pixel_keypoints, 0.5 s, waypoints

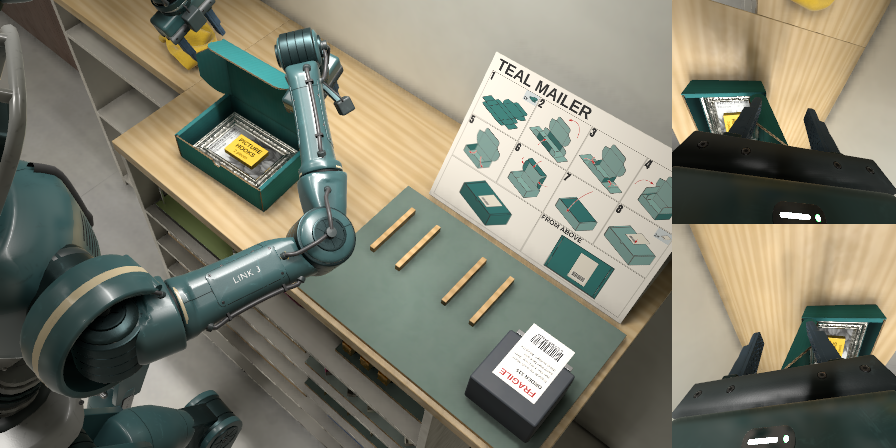R -24 -205 1303, 15 28 95, -53 83 -16, 60. L -251 -354 1412, 30 37 88, 64 -76 10, 60. Base. Camera 1124, -1 -58 -81

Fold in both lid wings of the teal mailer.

R451282512465308514453361506 L348193490392246485359275489 B500500500
